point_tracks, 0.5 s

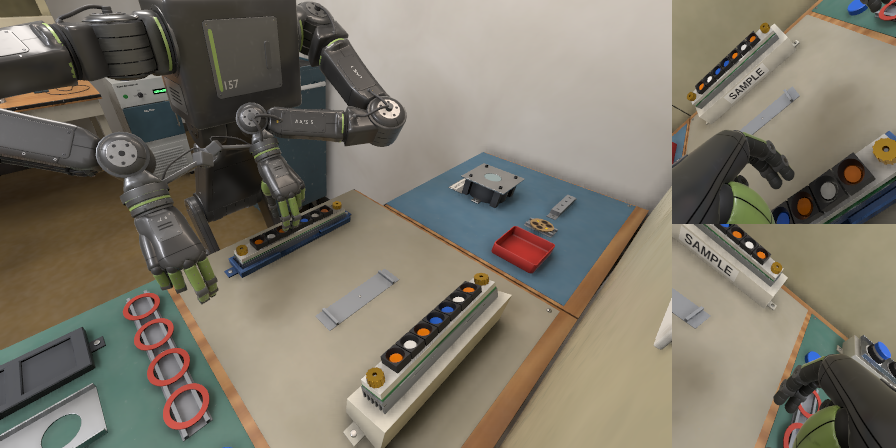R -231 100 534, 0 79 61, 65 47 -60, 41, tips 15 19 124, 23 74 126, 7 74 126, -10 40 66, -22 39 59. L -126 -12 729, -1 79 61, -63 -48 61, 41, tips 15 -19 124, 24 -75 125, 6 -75 125, -10 -40 66, -21 -39 60. Base. Camera 520, 1 -79 -61
0: (176.9, 226.4, 0.460)
1: (191.9, 271.7, 0.552)
2: (205.7, 292.6, 0.516)
3: (0.015, 0.019, 0.124)
4: (0.023, 0.074, 0.126)
5: (0.007, 0.074, 0.126)
6: (-0.010, 0.040, 0.066)
7: (-0.022, 0.039, 0.059)
10: (275.1, 171.9, 0.655)
11: (274.0, 211.9, 0.748)
12: (287.9, 224.3, 0.711)
13: (0.015, -0.019, 0.124)
14: (0.024, -0.075, 0.125)
15: (0.006, -0.075, 0.125)
16: (-0.010, -0.040, 0.066)
17: (-0.021, -0.039, 0.060)
base: (0.000, 0.000, 0.000)

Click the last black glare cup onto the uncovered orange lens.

0: (177.3, 226.3, 0.460)
1: (192.0, 271.6, 0.552)
2: (205.9, 292.6, 0.516)
4: (0.023, 0.075, 0.126)
7: (-0.021, 0.039, 0.059)
10: (311.2, 162.0, 0.657)
11: (305.8, 203.2, 0.749)
12: (321.2, 215.0, 0.712)
